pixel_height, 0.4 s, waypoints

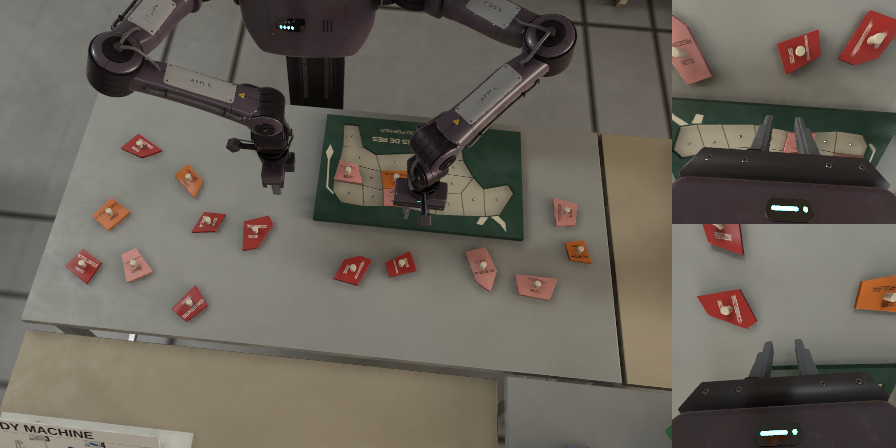R -127 1265 733, 0 100 0, 4 0 100, 30. L 192 1262 650, 0 100 0, -99 0 12, 30. Base. Camera 1345, 1 90 44, 100 -1 0

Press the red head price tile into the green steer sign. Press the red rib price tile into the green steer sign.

R215203080500505500500 L347215080500504500500 B500500500
